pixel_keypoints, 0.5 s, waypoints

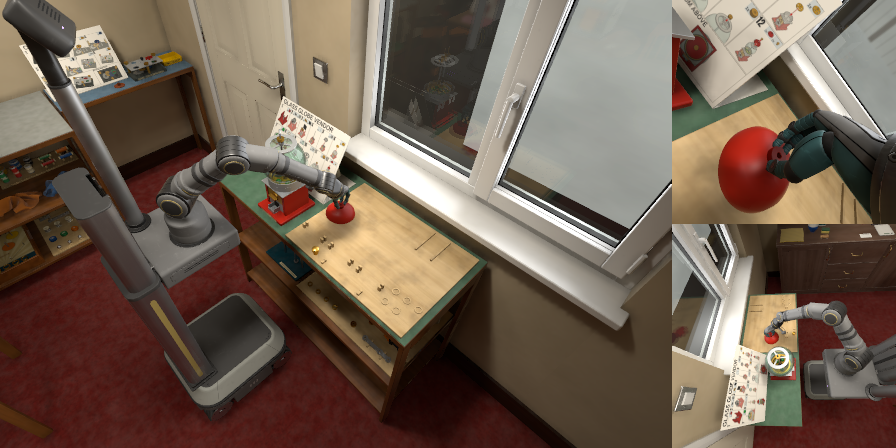R 17 -75 1439, 0 68 73, 59 -59 55, 16, tips 13 23 104, 20 51 105, 4 53 105. Base. Camera 1920, 0 -68 -74

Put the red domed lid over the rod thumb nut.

R490348436489394443491389438t500517495i498491497m500490496 B500500500
